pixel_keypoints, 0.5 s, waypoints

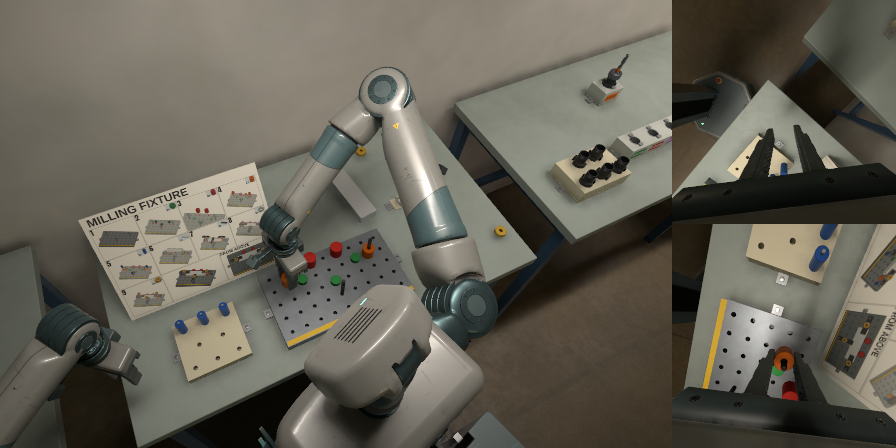R -125 142 1175, -3 55 83, -59 -69 43, 33. L -439 314 945, -4 55 83, -97 -22 10, 36. Base. Camera 1136, 4 -55 -83

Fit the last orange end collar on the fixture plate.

R449554519454590524450582511 L268697500278718500302728500 B500500500
